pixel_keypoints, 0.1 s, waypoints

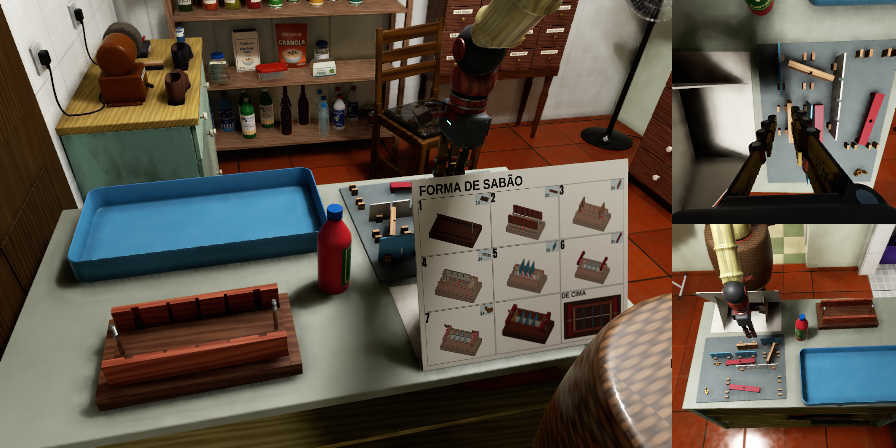R 215 -59 947, -6 81 59, -24 -59 77, 23. Base. Camera 678, 1 -79 -61

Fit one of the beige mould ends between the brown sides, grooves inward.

R637390546631477545622460544 B500500500
